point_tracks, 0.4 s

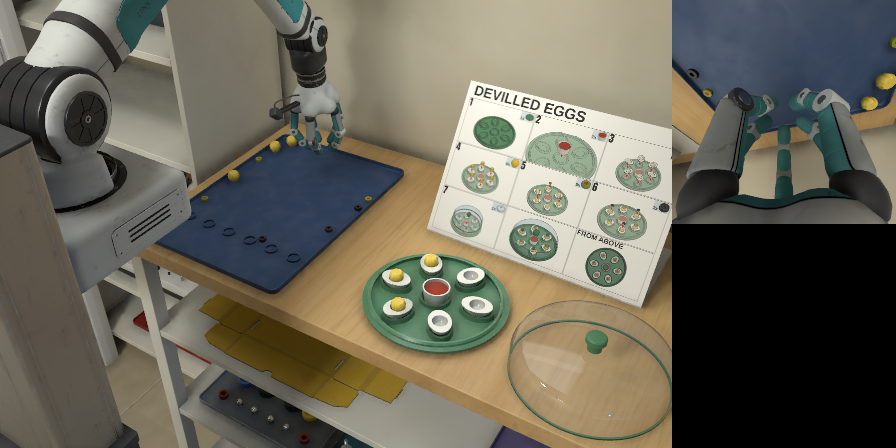R -31 -176 1572, 11 77 63, 26 -64 72, 32, tips 0 -24 146, 23 -7 146, 14 19 146, -14 19 147, -23 -7 147. Base. Camera 867, -4 -81 -58
0: (313.1, 92.7, 1.496)
1: (317.1, 148.2, 1.554)
2: (323.7, 134.9, 1.591)
3: (0.000, -0.024, 0.146)
4: (0.023, -0.007, 0.146)
5: (0.014, 0.019, 0.146)
6: (-0.014, 0.019, 0.147)
7: (-0.023, -0.007, 0.147)
base: (0.000, 0.000, 0.000)

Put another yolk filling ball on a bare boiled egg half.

0: (287.7, 76.2, 1.569)
1: (293.6, 129.4, 1.628)
2: (300.4, 116.6, 1.665)
3: (0.000, -0.024, 0.147)
4: (0.023, -0.008, 0.146)
